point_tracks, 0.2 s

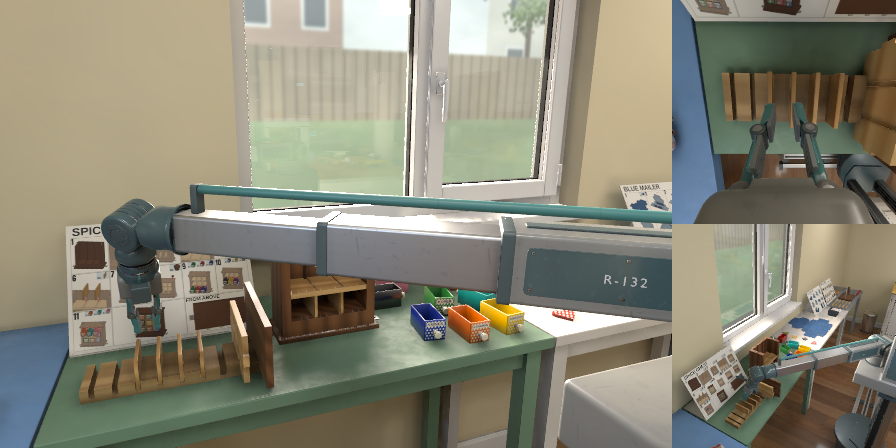R -369 191 902, -11 83 54, 92 -12 37, 21. Base. Camera 1318, 0 -97 -23
0: (138.3, 273.4, 0.837)
1: (134.1, 323.0, 0.894)
2: (156.9, 318.9, 0.910)
base: (0.000, 0.000, 0.000)

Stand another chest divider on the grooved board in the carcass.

0: (126.8, 288.6, 0.838)
1: (123.1, 338.9, 0.892)
2: (146.2, 335.5, 0.906)
